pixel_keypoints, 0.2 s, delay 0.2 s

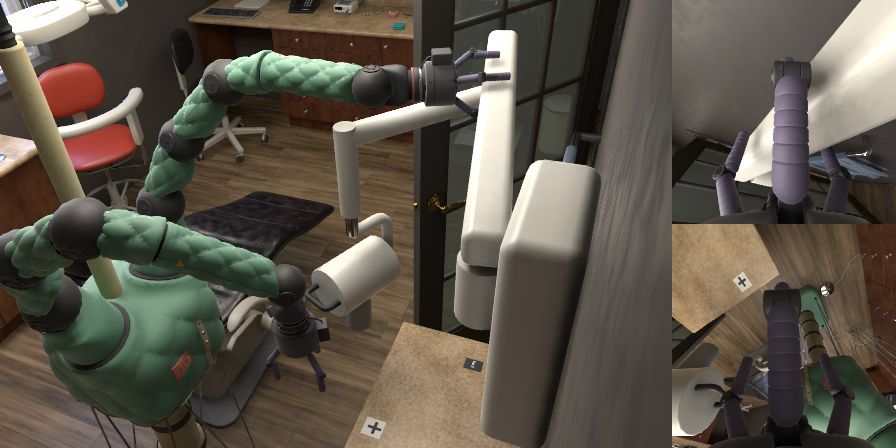R -61 304 1204, 13 79 60, -39 59 -71, 102. L 311 -267 1093, 100 -4 -8, 1 92 -38, 102. Camera 2199, -8 -79 -60

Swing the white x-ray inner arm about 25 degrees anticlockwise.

R437639498473660493456735492 L599291502666310510662261493
